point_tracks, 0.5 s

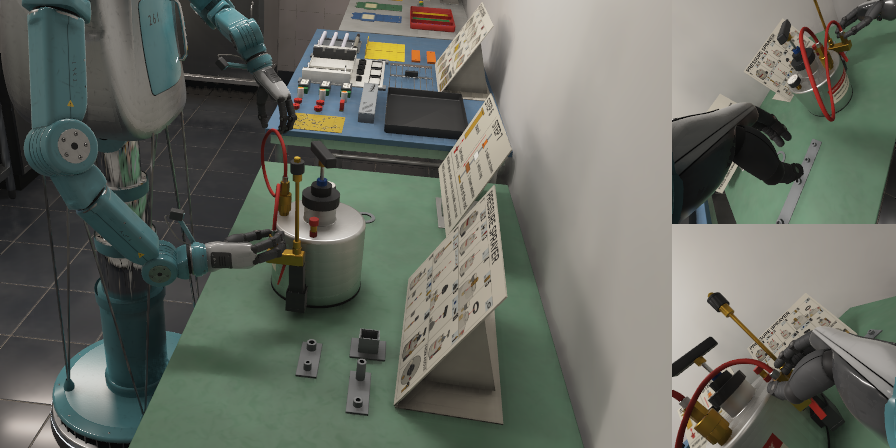R -127 25 1375, 66 -32 68, 75 27 -60, 21, tips 16 29 124, 24 66 126, 7 65 125. L -152 -239 1692, -7 88 48, -81 -33 48, 39, tips 15 -20 124, 23 -74 126, 6 -74 125. Base. Camera 868, 6 -88 -48
0: (224.8, 257.6, 1.293)
1: (263.9, 233.0, 1.387)
2: (278.4, 238.8, 1.362)
3: (0.016, 0.029, 0.124)
4: (0.024, 0.066, 0.126)
5: (0.007, 0.065, 0.125)
10: (273.8, 76.8, 1.634)
11: (263.4, 121.8, 1.706)
12: (282.1, 128.0, 1.678)
13: (0.015, -0.020, 0.124)
14: (0.023, -0.074, 0.126)
15: (0.006, -0.074, 0.125)
base: (0.000, 0.000, 0.000)

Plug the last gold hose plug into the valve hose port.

0: (223.6, 258.6, 1.293)
1: (263.2, 234.1, 1.387)
2: (276.9, 239.6, 1.363)
3: (0.015, 0.032, 0.124)
4: (0.024, 0.062, 0.126)
5: (0.006, 0.063, 0.125)
10: (273.8, 76.9, 1.634)
11: (263.3, 121.8, 1.706)
12: (282.1, 128.1, 1.677)
14: (0.023, -0.074, 0.125)
